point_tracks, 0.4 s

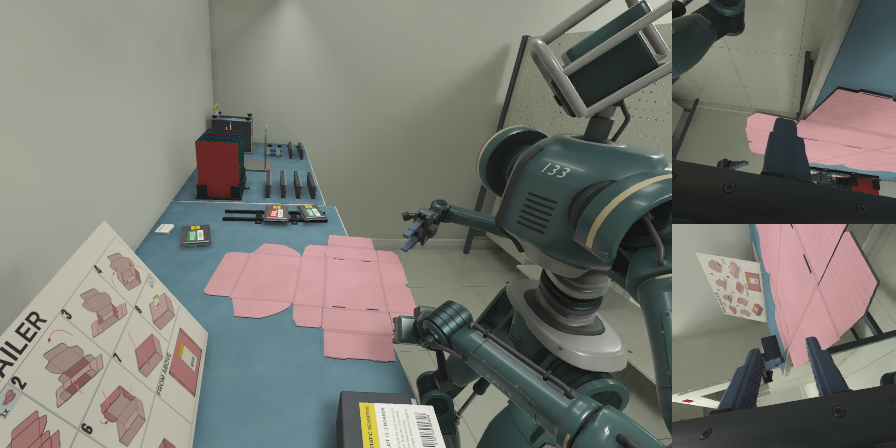R 216 53 1059, -65 48 -59, 1 79 62, 44. L 156 236 730, -9 37 92, -99 -10 -6, 0. Base. Camera 532, 9 -91 -41
0: (425.3, 221.9, 1.129)
1: (406.8, 232.4, 1.039)
2: (404.4, 248.3, 1.079)
10: (428.3, 330.0, 0.620)
11: (404.3, 334.7, 0.730)
12: (413.7, 335.5, 0.731)
base: (0.000, 0.000, 0.000)

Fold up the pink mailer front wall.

0: (431.7, 255.7, 1.098)
1: (413.6, 258.8, 1.002)
2: (409.7, 277.6, 1.028)
10: (423.9, 339.6, 0.656)
11: (403.0, 341.7, 0.767)
12: (411.9, 342.2, 0.768)
